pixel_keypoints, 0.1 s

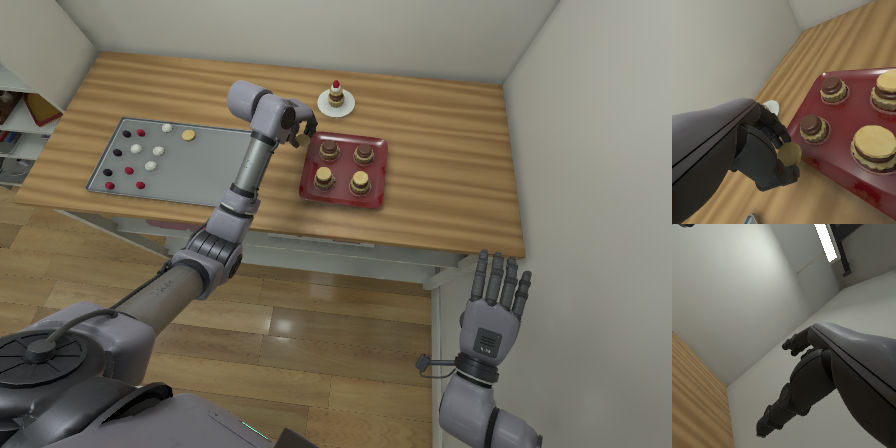R 272 104 519, 44 -57 69, -7 -79 -61, 96, tips 15 -12 123, 26 105 124, 5 106 125, -16 106 122, -40 102 103. L -91 -238 772, 1 36 93, -65 71 -27, 33, tips 15 -21 124, 22 -69 125, 5 -69 125, -12 -41 60, -27 -38 55. Base. Camera 1524, 0 -36 -93

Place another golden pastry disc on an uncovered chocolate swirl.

R638663499637611500653549500i500500500m500500500r500500500 L485322498483377502492364496t501496500i500502500m500502500r500500500l500500500
